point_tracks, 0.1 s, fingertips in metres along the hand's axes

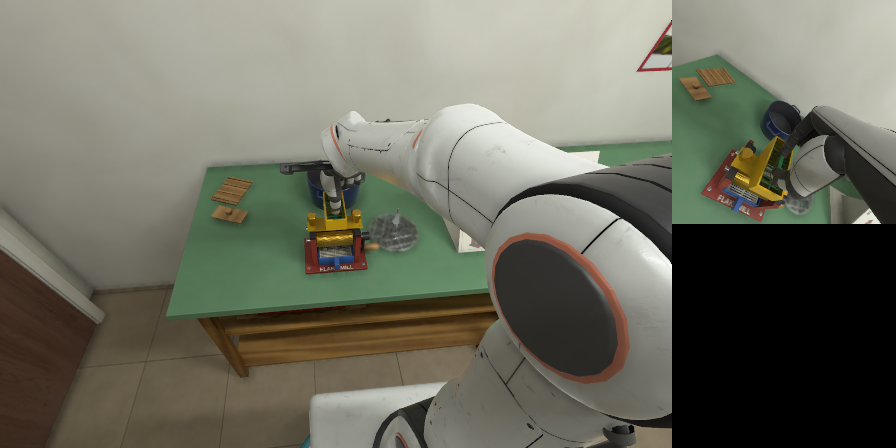R -2 -55 792, 1 67 75, -6 -74 66, 10, tips 22 44 176, 22 88 178, 9 64 89, -14 61 79, -31 59 72. Base. Head -5 48. Camera 767, 0 -67 -74
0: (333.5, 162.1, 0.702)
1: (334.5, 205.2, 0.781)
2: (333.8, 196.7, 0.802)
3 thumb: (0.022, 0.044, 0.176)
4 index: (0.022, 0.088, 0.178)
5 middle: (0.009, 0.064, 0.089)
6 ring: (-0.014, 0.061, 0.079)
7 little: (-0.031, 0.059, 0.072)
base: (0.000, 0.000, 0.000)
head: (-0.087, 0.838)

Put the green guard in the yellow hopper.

0: (333.7, 163.9, 0.705)
1: (334.5, 205.1, 0.788)
2: (334.0, 199.6, 0.802)
3 thumb: (0.023, 0.054, 0.173)
4 index: (0.023, 0.078, 0.175)
6 ring: (-0.015, 0.061, 0.079)
7 little: (-0.030, 0.059, 0.073)
